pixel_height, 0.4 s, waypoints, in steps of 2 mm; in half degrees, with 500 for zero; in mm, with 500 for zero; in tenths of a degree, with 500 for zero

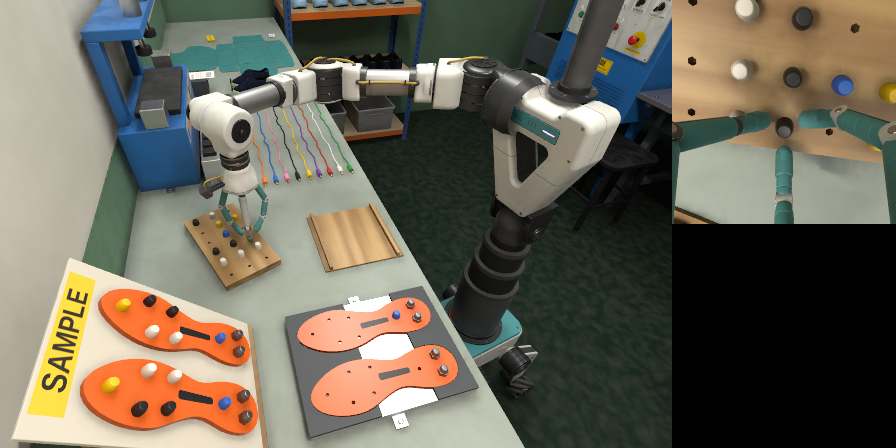R -204 653 679, 0 100 0, -27 0 96, 27, tips 0 -20 200, 18 10 200, -17 10 199. Base. Camera 1529, 1 67 74, 100 -2 0

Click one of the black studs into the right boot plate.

R249233436500500500493t500505500i495497500m503498501 B500500500
